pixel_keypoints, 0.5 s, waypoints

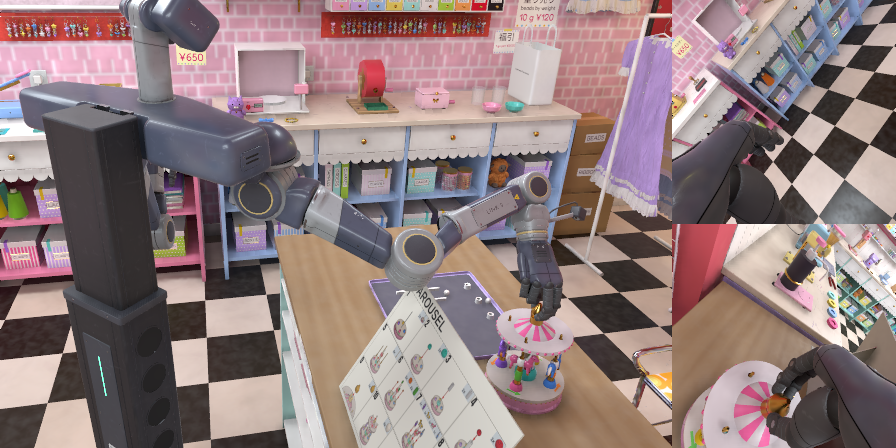R 402 169 1163, -3 90 44, 10 45 -89, 19, tips 16 29 124, 24 62 125, 7 64 126, -10 42 56, -22 42 51. L -452 -141 1700, -3 90 44, -16 43 -89, 96, tips 15 12 123, 21 -106 124, 4 -106 125, -13 -107 122, -28 -104 102. Base. Camera 858, 3 -90 -44

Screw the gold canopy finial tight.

R712547500700621494700631506t501511497i499494498m500494498r500499500l500500500 L340367500 B500500500
